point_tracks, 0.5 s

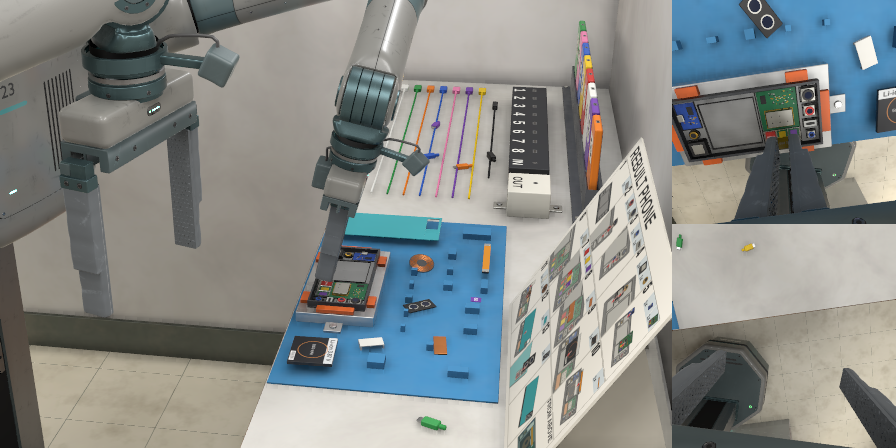R -171 37 961, 1 90 44, -43 40 -81, 128. L -13 61 1497, -21 86 46, -16 43 -89, 12. Base. Camera 768, -1 -90 -44
0: (132.2, 139.2, 0.908)
1: (189.0, 230.6, 1.021)
2: (93.3, 301.9, 0.901)
10: (343.7, 191.4, 1.442)
11: (323.7, 272.1, 1.483)
12: (327.4, 261.4, 1.511)
base: (0.000, 0.000, 0.000)

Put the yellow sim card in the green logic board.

0: (132.4, 139.4, 0.908)
1: (189.2, 230.8, 1.020)
2: (93.4, 302.2, 0.901)
10: (341.7, 197.8, 1.448)
11: (321.4, 277.6, 1.490)
12: (325.0, 267.4, 1.516)
